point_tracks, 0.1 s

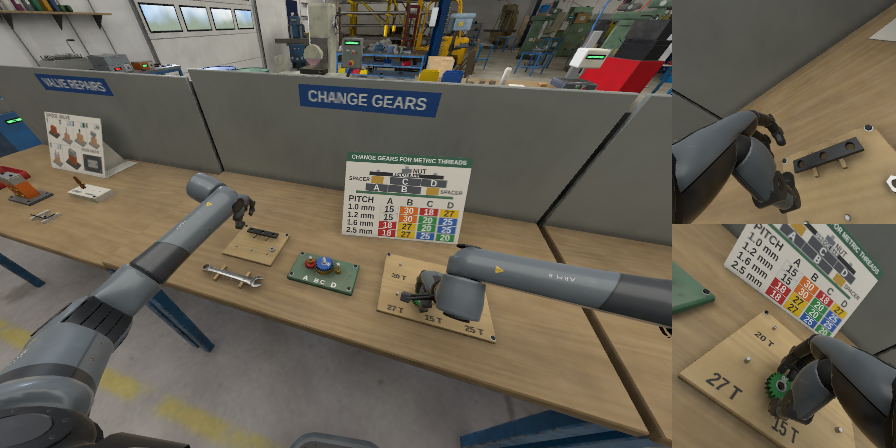R 237 206 617, 0 74 68, 26 -66 71, 36, tips 17 20 124, 26 73 125, 6 72 124, -13 40 58. L -316 -13 787, -1 75 67, -4 67 -74, 24, tips 18 -18 108, 26 -74 109, 6 -44 75, -13 -40 67. Base. Head 7 42. Camera 602, 0 -74 -67
0: (433.8, 272.4, 0.535)
1: (421.1, 307.4, 0.597)
2: (420.8, 289.1, 0.637)
3: (0.017, 0.020, 0.124)
4: (0.026, 0.073, 0.125)
5: (0.006, 0.072, 0.124)
6: (-0.013, 0.040, 0.058)
10: (235.3, 190.6, 0.707)
11: (242.9, 223.6, 0.771)
12: (247.2, 215.4, 0.804)
13: (0.018, -0.018, 0.108)
14: (0.026, -0.074, 0.109)
15: (0.006, -0.044, 0.075)
16: (-0.013, -0.040, 0.067)
base: (0.000, 0.000, 0.000)
head: (0.122, 0.734)

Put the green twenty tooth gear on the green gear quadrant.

0: (436.2, 266.5, 0.520)
1: (423.0, 300.4, 0.587)
2: (422.5, 286.9, 0.616)
3: (0.018, 0.034, 0.122)
4: (0.025, 0.065, 0.124)
5: (0.006, 0.066, 0.123)
6: (-0.013, 0.041, 0.057)
10: (235.2, 190.6, 0.707)
11: (242.8, 223.6, 0.770)
12: (247.1, 215.4, 0.803)
15: (0.006, -0.044, 0.076)
head: (0.124, 0.734)
